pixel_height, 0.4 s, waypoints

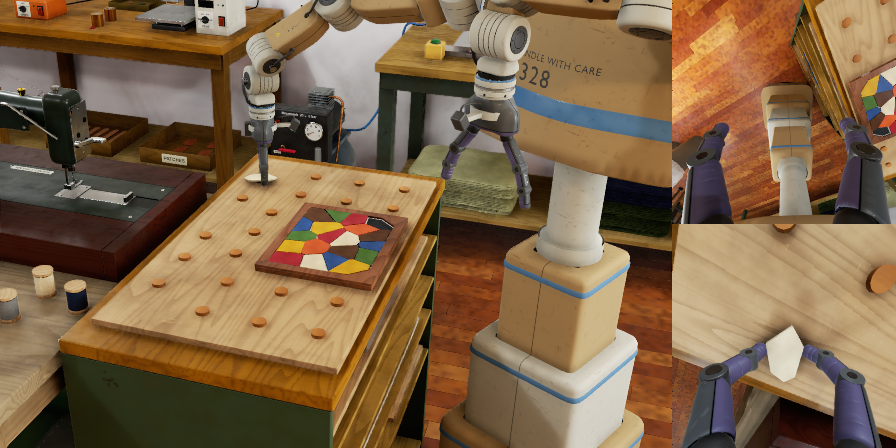R -159 822 1869, 0 100 -1, 13 -1 -99, 39, tips 0 -27 146, 0 29 147. L 240 548 1220, 0 100 0, -71 0 71, 126, tips 0 75 146, 0 -74 147. Base. Camera 853, 1 45 89, 100 -1 0

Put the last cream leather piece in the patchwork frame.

R263174030500500500498t500500499i500498499 L484184304500500500500
